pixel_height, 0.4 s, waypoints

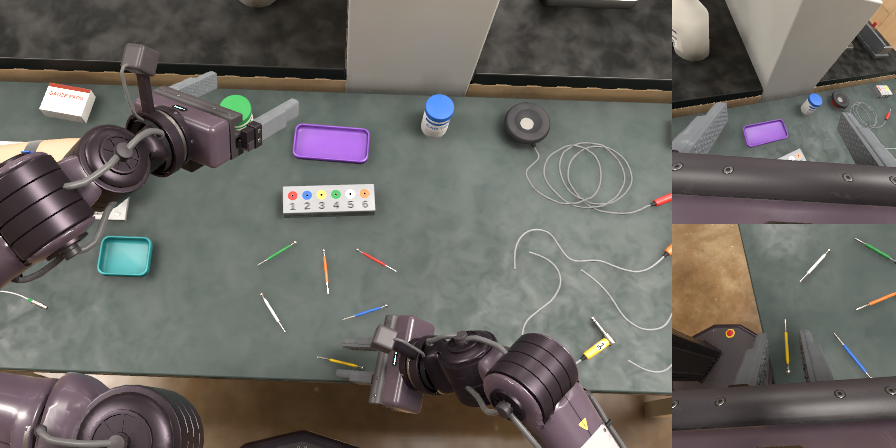R 22 891 127, -65 74 15, 22 0 98, 30. L -101 662 396, 55 50 67, 84 -28 -47, 110. Camera 945, 0 94 34, 100 0 0

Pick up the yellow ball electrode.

R335358029500501500486 L246095284500500500500
